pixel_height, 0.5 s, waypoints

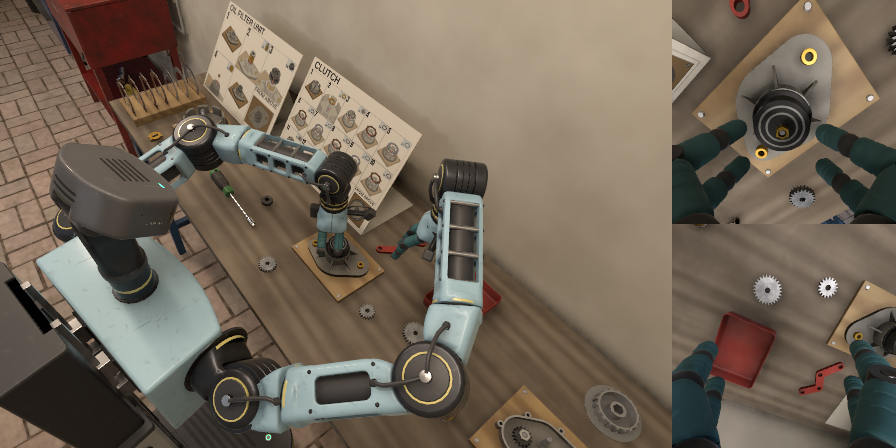R 221 670 478, 0 100 0, -88 0 48, 112, tips 19 -66 131, 19 66 131, -19 66 131, -19 -66 131. L 27 777 600, 0 100 0, -8 0 -100, 55, tips 18 32 117, 19 -39 124, -19 -39 124, -19 36 122. Base. Camera 850, 4 76 65, 100 -5 0

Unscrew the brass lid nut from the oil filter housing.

R429260181500500500500t500500500i500500500m500500500r500500500 L330243067500501500466t500484492i500519485m500519485r500481487 B500500500
